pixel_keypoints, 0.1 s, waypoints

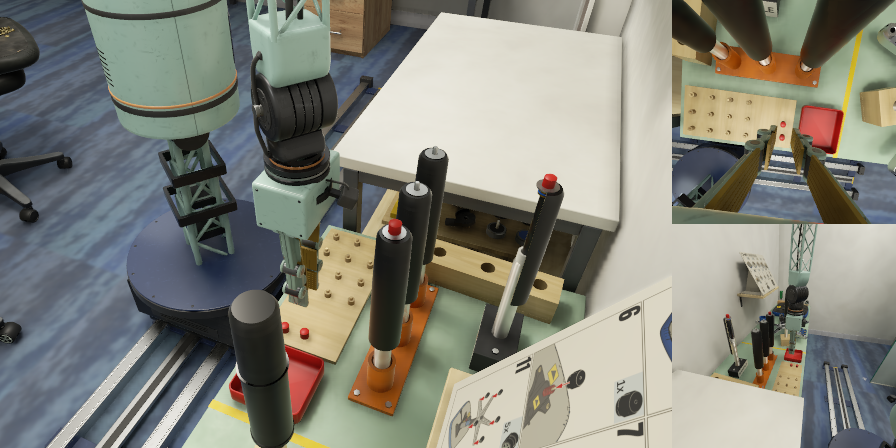R -54 102 870, 0 75 66, -39 60 -70, 29. Base. Camera 799, 0 -76 -65

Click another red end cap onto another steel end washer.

R463544545472603540460633542 B500500500
